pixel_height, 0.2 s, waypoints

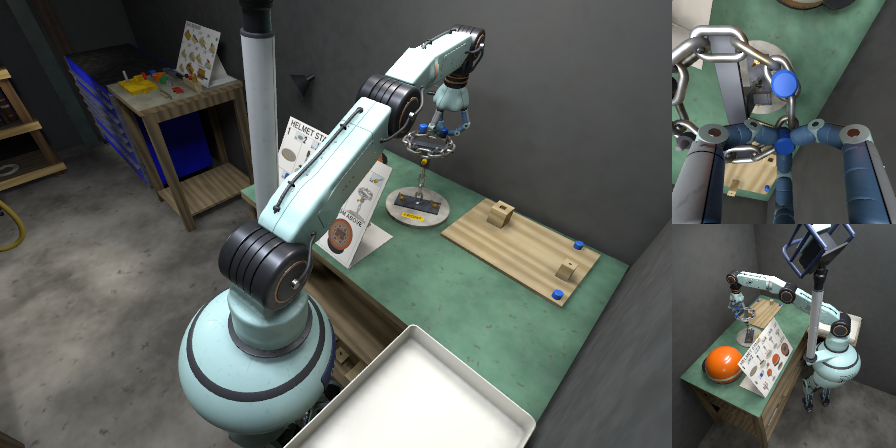R 312 484 947, 0 100 7, 80 -4 59, 16, tips 0 -15 131, 14 8 131, -15 9 131. Base. Camera 738, -1 66 75, 100 1 0

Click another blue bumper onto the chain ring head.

R442132257500500501485t500514490i480488483m522487482 B500500500
